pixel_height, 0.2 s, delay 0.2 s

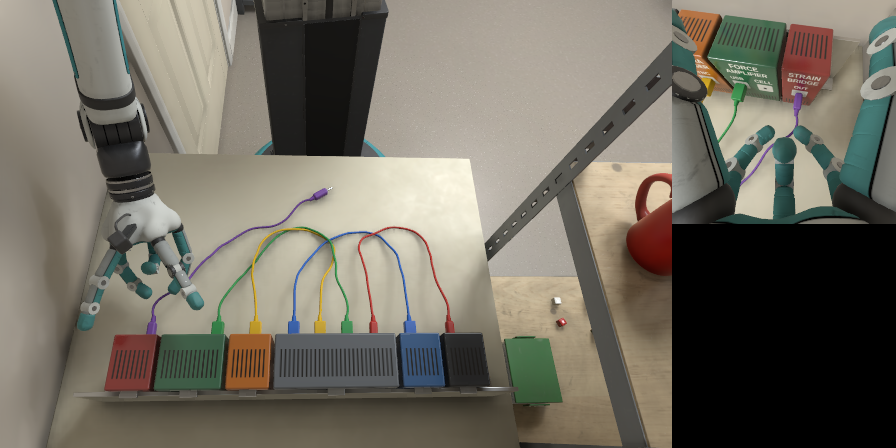R -234 660 198, 13 71 -69, -69 57 46, 95, tips 0 -125 123, 112 -36 129, 12 17 147, 13 -17 93, -19 -6 147. Base. Camera 756, 5 90 43, 100 -6 0

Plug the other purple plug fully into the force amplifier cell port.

R176266104501466500501t500500499i500500500m500500500r500500500l499500500 B500500500
